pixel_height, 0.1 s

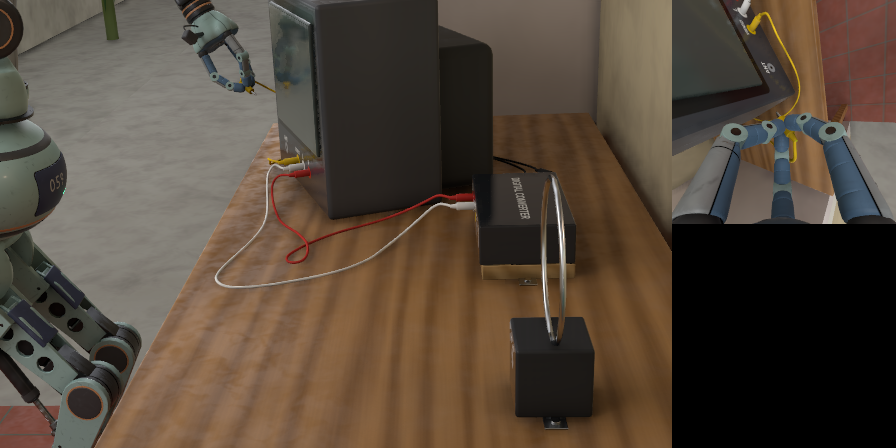R -201 412 1890, 49 83 -27, -50 52 69, 4, tips 0 -7 144, 11 3 146, -11 3 146. Base. Camera 569, -2 35 94, 100 6 0

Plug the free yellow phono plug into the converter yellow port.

R244082157500500500496t500502499i490497495m510497495 B500494500
